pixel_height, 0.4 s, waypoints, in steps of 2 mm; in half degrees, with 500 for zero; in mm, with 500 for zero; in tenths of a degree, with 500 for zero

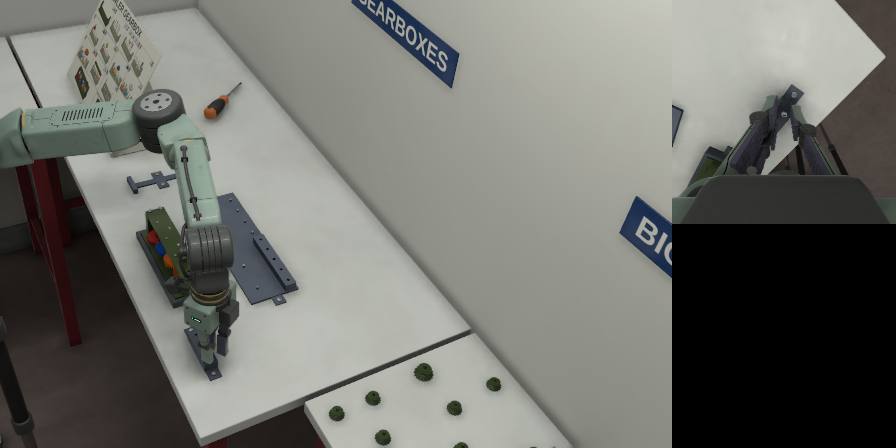R -123 1072 862, 0 100 0, -44 0 -90, 16. Base. Camera 1921, 6 66 75, 100 -9 0

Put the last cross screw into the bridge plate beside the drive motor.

R211351421499501500500 B500500500
